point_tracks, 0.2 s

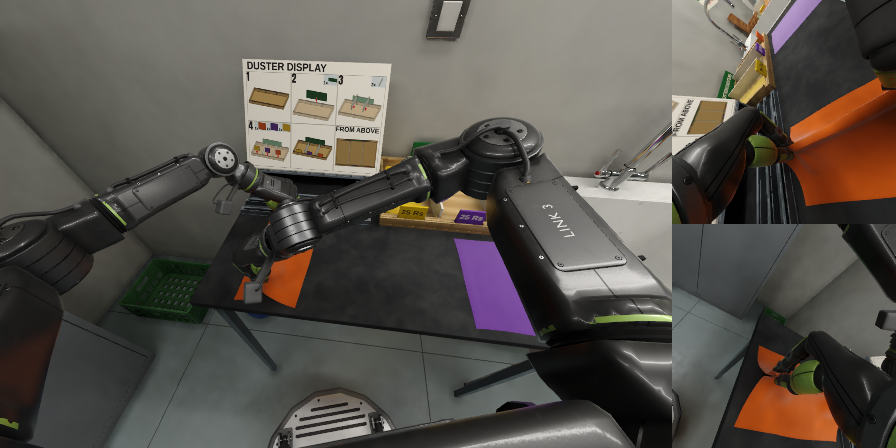R -165 116 507, -1 65 76, -94 -26 21, 0, tips 13 38 126, 23 48 125, 7 51 126, -10 43 56, -22 42 51. L -130 -21 635, 3 53 85, -100 7 -1, 0, tips 14 -40 126, 24 -50 126, 7 -52 127, -10 -43 56, -22 -42 51. Base. Head -8 47. Camera 508, 0 -68 -73
0: (243.2, 244.7, 0.416)
1: (263.2, 277.9, 0.505)
2: (255.2, 275.1, 0.509)
3: (0.013, 0.038, 0.126)
4: (0.023, 0.048, 0.125)
5: (0.007, 0.051, 0.126)
6: (-0.010, 0.043, 0.056)
7: (-0.022, 0.042, 0.051)
10: (276.7, 186.3, 0.533)
11: (283.6, 215.6, 0.635)
12: (290.9, 215.1, 0.635)
13: (0.014, -0.040, 0.126)
14: (0.024, -0.050, 0.126)
15: (0.007, -0.052, 0.127)
16: (-0.010, -0.043, 0.056)
17: (-0.022, -0.042, 0.051)
base: (0.000, 0.000, 0.000)
head: (-0.140, 0.819)

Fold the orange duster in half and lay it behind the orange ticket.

0: (240.2, 240.8, 0.409)
1: (261.0, 275.1, 0.499)
2: (252.8, 272.2, 0.503)
3: (0.017, 0.061, 0.117)
4: (0.020, 0.038, 0.121)
5: (0.005, 0.042, 0.121)
6: (-0.010, 0.043, 0.055)
10: (274.2, 182.5, 0.526)
11: (281.6, 212.8, 0.627)
12: (289.0, 212.3, 0.628)
13: (0.017, -0.064, 0.118)
14: (0.021, -0.039, 0.122)
15: (0.005, -0.040, 0.121)
17: (-0.021, -0.041, 0.051)
